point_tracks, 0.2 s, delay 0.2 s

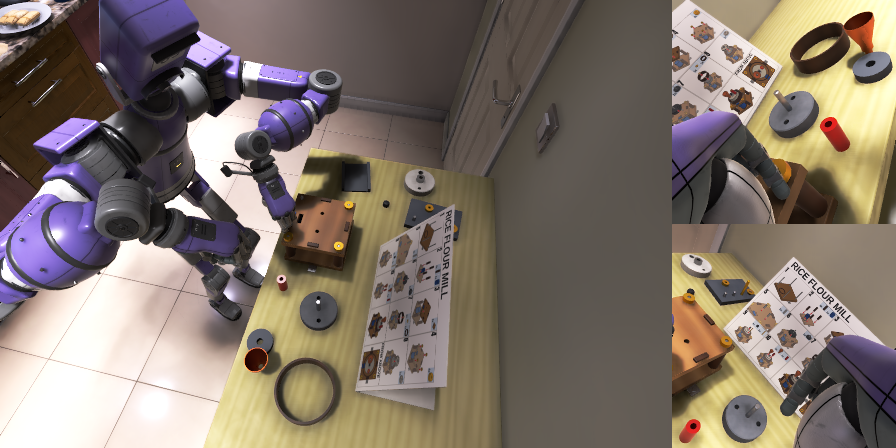R -208 64 702, -2 55 83, 99 -10 8, 28, tips 15 17 124, 15 76 125, 6 44 74, -10 40 66. L -151 0 972, -1 56 83, -58 -68 45, 22, tips 15 -19 125, 15 -69 125, 7 -44 74, -10 -40 66. Base. Camera 1786, 1 -55 -83
0: (211.3, 221.8, 0.602)
1: (215.4, 257.3, 0.700)
2: (240.4, 254.7, 0.704)
3: (0.015, 0.017, 0.124)
4: (0.015, 0.076, 0.125)
5: (0.006, 0.044, 0.074)
6: (-0.010, 0.040, 0.066)
10: (272.9, 195.2, 0.872)
11: (274.9, 217.6, 0.981)
12: (282.9, 228.2, 0.962)
13: (0.015, -0.019, 0.125)
14: (0.015, -0.069, 0.125)
15: (0.007, -0.044, 0.074)
16: (-0.010, -0.040, 0.066)
base: (0.000, 0.000, 0.000)

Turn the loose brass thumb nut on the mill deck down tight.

0: (211.4, 221.8, 0.602)
1: (215.5, 257.3, 0.700)
2: (240.5, 254.7, 0.704)
10: (275.0, 195.0, 0.873)
11: (276.3, 216.9, 0.983)
12: (285.1, 228.4, 0.963)
14: (0.014, -0.076, 0.126)
